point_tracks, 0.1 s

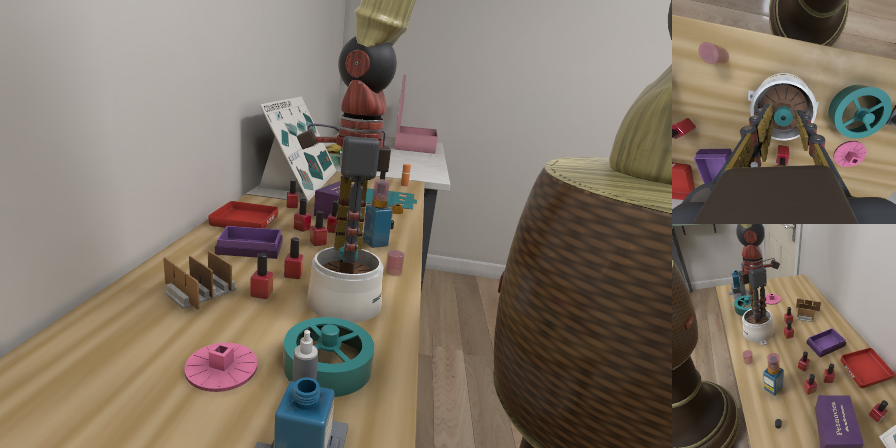R 22 33 710, -8 94 34, 1 35 -94, 37. Base. Camera 382, 7 -94 -34
0: (355.6, 171.6, 0.669)
1: (347.6, 236.5, 0.737)
2: (349.1, 250.0, 0.683)
base: (0.000, 0.000, 0.000)

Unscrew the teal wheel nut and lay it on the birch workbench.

0: (355.9, 171.6, 0.669)
1: (348.7, 240.6, 0.720)
2: (349.2, 245.4, 0.701)
